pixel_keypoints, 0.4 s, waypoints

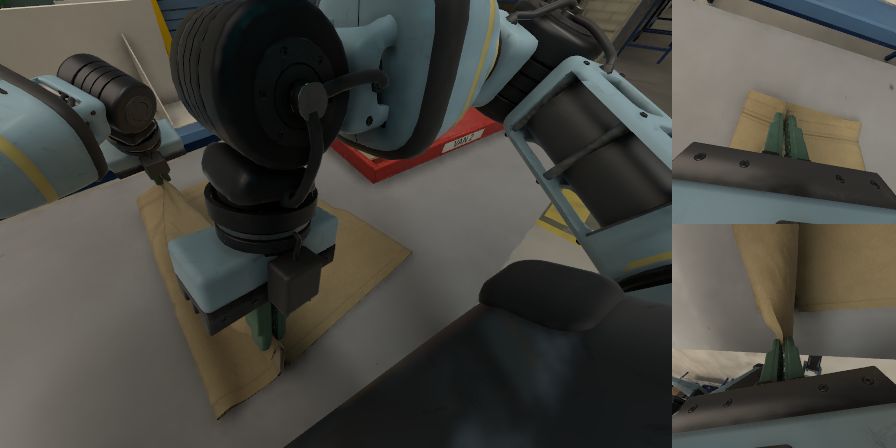R -66 104 235, -13 84 53, 67 -32 67, 5. L -358 -96 492, -34 32 88, 71 -52 47, 5. Base. Head -31 48. Camera 379, 0 -67 -74

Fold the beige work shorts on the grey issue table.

R428504501423666507441647493 L303373501330425498320431504 B511444520
